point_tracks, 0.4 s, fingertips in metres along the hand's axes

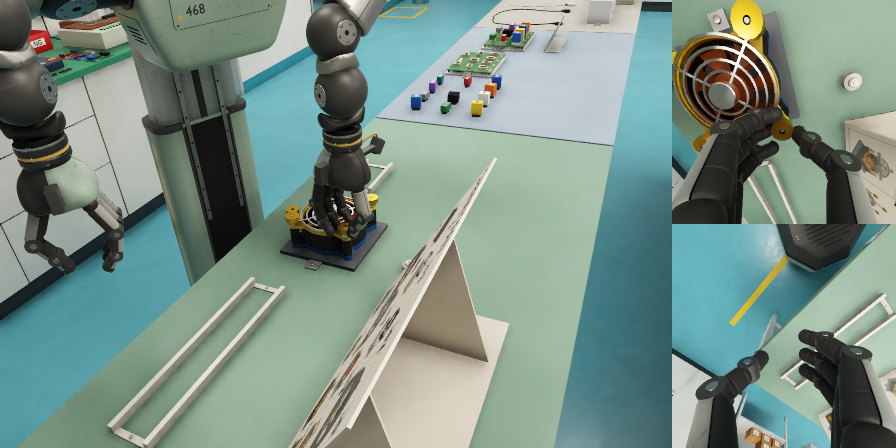R -338 45 734, 8 83 55, 93 -26 27, 35, tips 0 -27 145, 23 25 147, 0 25 147, -23 24 147. L 15 2 902, 3 83 56, 69 39 -61, 19, tips 0 17 145, 23 -11 145, 0 -20 147, -23 -12 145. Base. Camera 573, -8 -84 -54
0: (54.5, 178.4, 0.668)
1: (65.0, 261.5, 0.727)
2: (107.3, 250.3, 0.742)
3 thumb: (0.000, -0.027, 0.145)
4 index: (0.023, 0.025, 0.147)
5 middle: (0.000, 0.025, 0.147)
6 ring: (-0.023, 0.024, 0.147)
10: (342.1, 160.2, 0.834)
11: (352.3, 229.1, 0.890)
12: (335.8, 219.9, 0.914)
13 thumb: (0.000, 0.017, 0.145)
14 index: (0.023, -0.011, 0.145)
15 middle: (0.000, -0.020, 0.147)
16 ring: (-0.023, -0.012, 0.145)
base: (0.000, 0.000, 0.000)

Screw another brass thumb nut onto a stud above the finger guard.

0: (54.7, 178.0, 0.669)
1: (65.3, 261.1, 0.727)
2: (107.3, 250.0, 0.742)
5 middle: (0.000, 0.025, 0.146)
6 ring: (-0.023, 0.024, 0.146)
10: (339.8, 159.8, 0.835)
11: (343.3, 227.5, 0.894)
12: (345.2, 219.2, 0.914)
13 thumb: (0.000, 0.012, 0.143)
14 index: (0.023, -0.012, 0.146)
15 middle: (0.000, -0.012, 0.145)
16 ring: (-0.023, -0.014, 0.145)
